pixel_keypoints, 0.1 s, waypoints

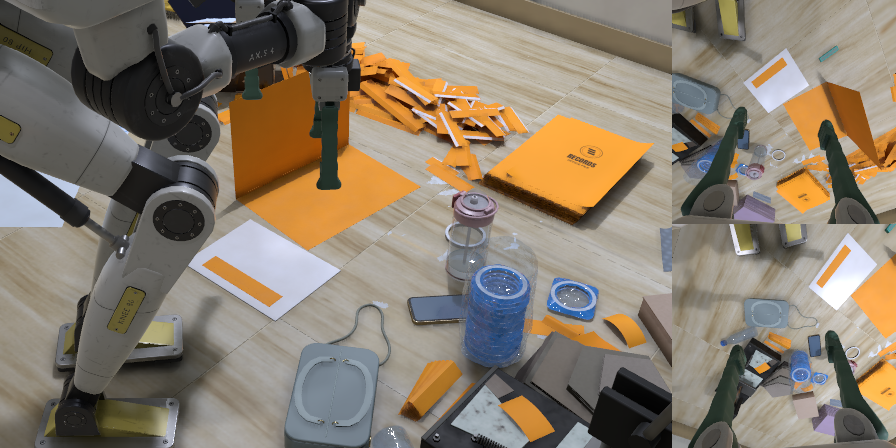R -17 -102 1290, -3 79 61, -10 -61 79, 124. L -153 -268 1570, -3 79 61, -10 -61 79, 112. Camera 1177, 3 -79 -61

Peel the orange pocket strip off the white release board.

R504301487506451487497370489 L414185500415254499416304502
